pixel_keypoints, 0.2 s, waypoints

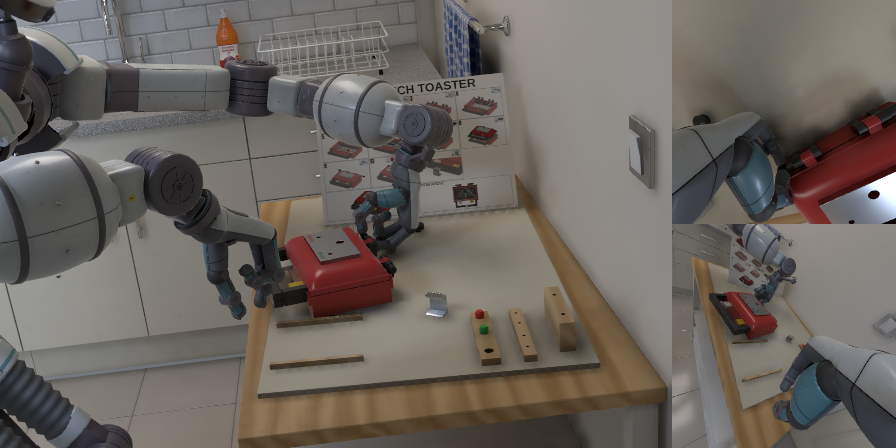R -124 111 1378, 11 93 35, 75 -31 59, 7, tips 22 39 153, 24 78 155, 8 54 93. L 48 27 1885, -84 54 -2, -47 -75 -47, 1, tips 24 -42 133, 27 -70 135, 9 -56 78. Base. Camera 754, -11 -93 -35

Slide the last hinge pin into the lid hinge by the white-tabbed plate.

R401497500405619499421607501t500500500i500500500m500500499 L575470497522516498526525496t500496498i500505498m500500500 B500500500
